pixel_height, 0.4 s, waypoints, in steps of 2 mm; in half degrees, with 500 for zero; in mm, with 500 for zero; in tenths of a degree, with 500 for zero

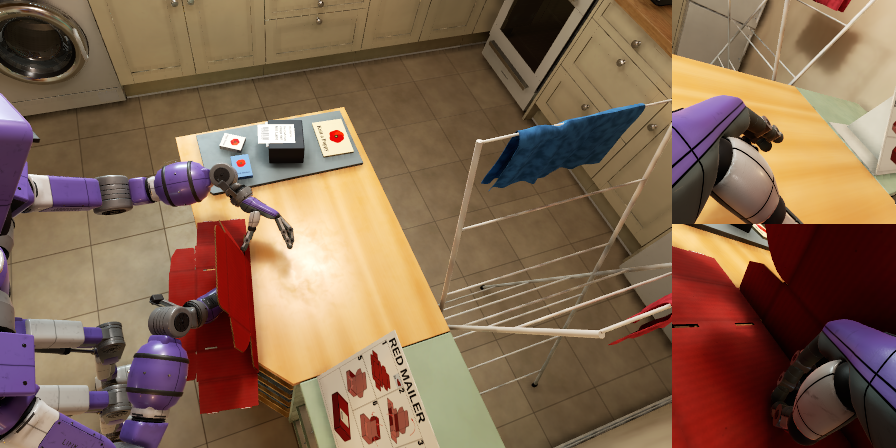R -162 1171 425, 14 98 12, 71 -18 68, 0, tips 16 44 120, 21 58 124, 4 60 124, -12 63 122. L -62 1096 569, 12 47 -87, -99 0 -14, 96, tips 21 15 121, 21 -106 124, 4 -106 125, -13 -107 122. Base. Camera 1986, 10 86 51, 99 -11 0

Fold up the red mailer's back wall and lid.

R224306406524505474520t498481505i500504501m500502501 L259250437500501500500t497500500i500500500m500500501 B500500500
